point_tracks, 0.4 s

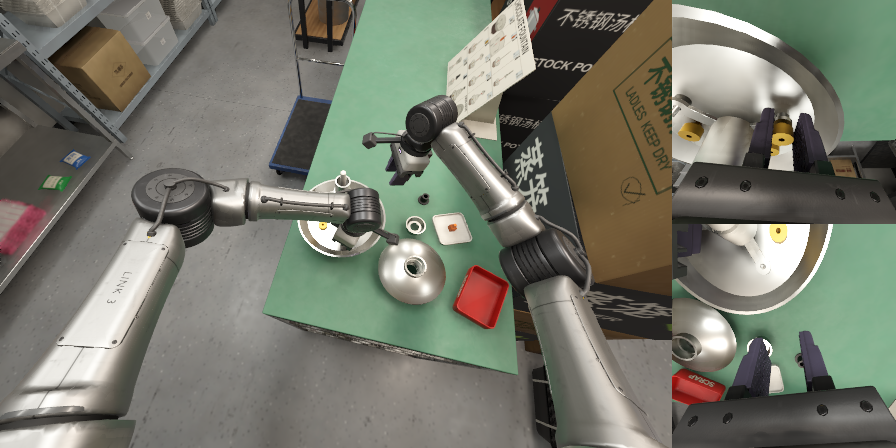R 152 -126 644, -19 45 87, -14 -89 42, 33. L 25 32 675, -17 34 92, -49 79 -38, 23. Base. Camera 715, 0 -43 -90
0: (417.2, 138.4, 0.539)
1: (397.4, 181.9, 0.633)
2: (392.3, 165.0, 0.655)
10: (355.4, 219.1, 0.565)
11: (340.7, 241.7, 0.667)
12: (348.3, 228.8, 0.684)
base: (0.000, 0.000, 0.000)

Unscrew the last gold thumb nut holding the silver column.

0: (417.3, 138.4, 0.539)
1: (397.6, 181.9, 0.633)
2: (392.5, 165.0, 0.655)
10: (356.0, 219.1, 0.565)
11: (339.8, 244.0, 0.665)
12: (350.0, 226.6, 0.686)
